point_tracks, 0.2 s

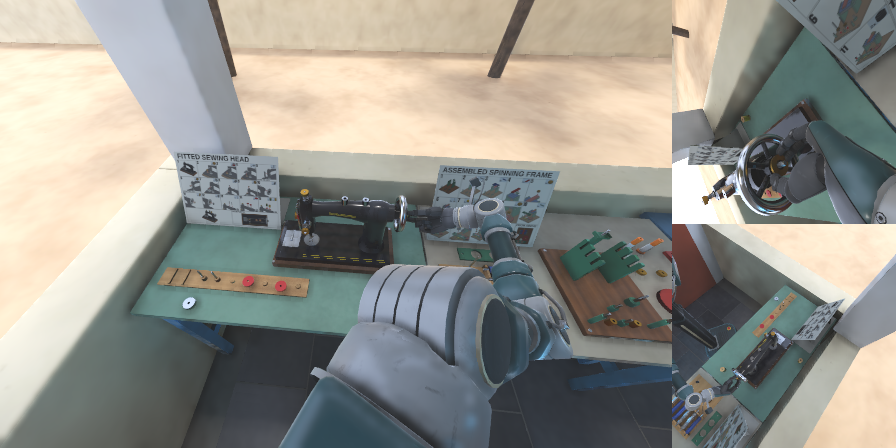R 235 -30 762, -100 -4 7, 6 17 98, 25, tips 16 27 124, 24 68 125, 7 67 125, -10 41 58, -22 41 52. Base. Head -57 50. Camera 796, 0 -64 -77
0: (445.7, 215.3, 0.754)
1: (409.3, 212.3, 0.739)
2: (405.9, 215.2, 0.784)
3: (0.016, 0.027, 0.124)
4: (0.024, 0.068, 0.125)
5: (0.007, 0.067, 0.125)
6: (-0.010, 0.041, 0.058)
7: (-0.022, 0.041, 0.052)
base: (0.000, 0.000, 0.000)
head: (-0.990, 0.875)

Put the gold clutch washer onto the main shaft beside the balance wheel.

0: (444.6, 215.1, 0.754)
1: (407.7, 212.6, 0.747)
2: (405.4, 214.5, 0.777)
3: (0.015, 0.033, 0.123)
4: (0.023, 0.064, 0.124)
5: (0.006, 0.064, 0.124)
6: (-0.011, 0.042, 0.058)
7: (-0.021, 0.041, 0.052)
